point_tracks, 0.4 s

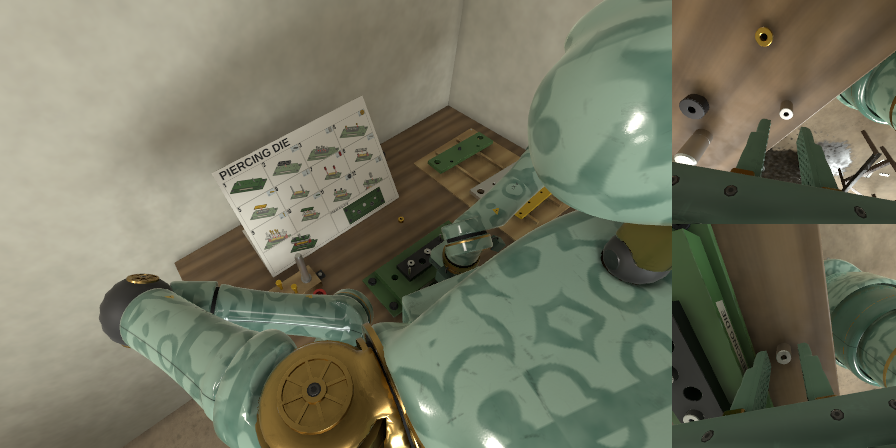R 261 148 806, 12 60 79, 56 61 -55, 30. L 20 302 691, 3 75 67, 89 28 -35, 30. Base. Camera 779, -12 -60 -79
0: (457.9, 260.9, 0.711)
1: (441.6, 280.3, 0.819)
2: (458.1, 296.2, 0.792)
10: (344.8, 345.9, 0.611)
11: (356.8, 383.1, 0.682)
12: (333.9, 372.1, 0.699)
base: (0.000, 0.000, 0.000)

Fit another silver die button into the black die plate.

0: (457.4, 262.0, 0.714)
1: (445.5, 285.4, 0.815)
2: (453.2, 292.7, 0.802)
10: (344.7, 346.0, 0.611)
11: (356.7, 383.2, 0.682)
12: (333.8, 372.2, 0.699)
